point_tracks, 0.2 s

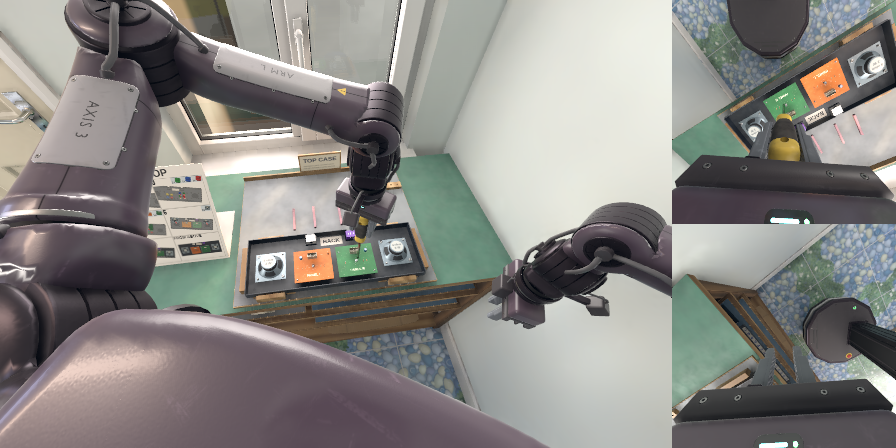R 344 181 549, 0 57 82, -37 76 -53, 25. L 59 10 585, 0 57 82, -89 -38 27, 32. Base. Head 22 55. Camera 732, 0 -57 -82
0: (529.4, 286.9, 0.450)
1: (494.6, 297.2, 0.561)
2: (493.7, 316.7, 0.537)
10: (365.3, 192.1, 0.487)
11: (350.4, 223.0, 0.592)
12: (370.9, 231.6, 0.578)
base: (0.000, 0.000, 0.000)
head: (0.382, 0.960)

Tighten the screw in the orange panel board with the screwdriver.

0: (529.3, 287.0, 0.450)
1: (494.6, 297.3, 0.561)
2: (493.7, 316.8, 0.537)
10: (355.2, 192.4, 0.487)
11: (347.2, 227.3, 0.586)
12: (356.1, 227.6, 0.585)
